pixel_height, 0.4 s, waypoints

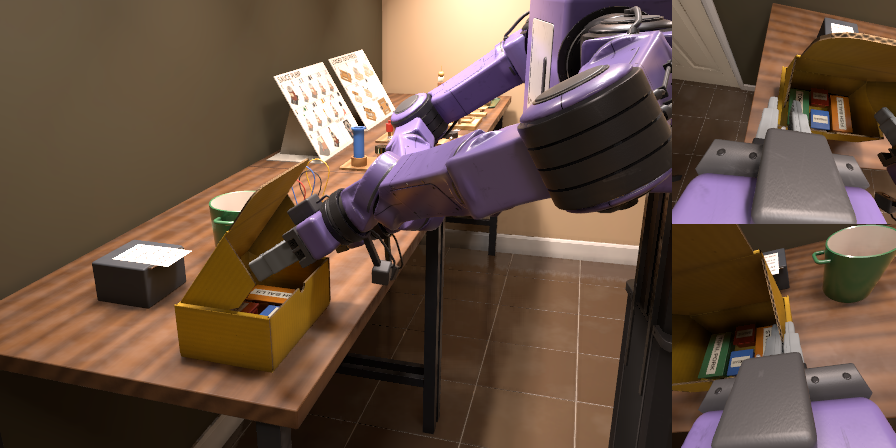R -66 397 1048, -87 39 30, 33 1 94, 6. L -102 344 831, -78 56 28, 36 3 93, 20. Base. Camera 508, -1 33 94, 100 3 0

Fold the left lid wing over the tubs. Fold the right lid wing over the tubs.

R302242110500500500499 L242264178478526495510 B500500500
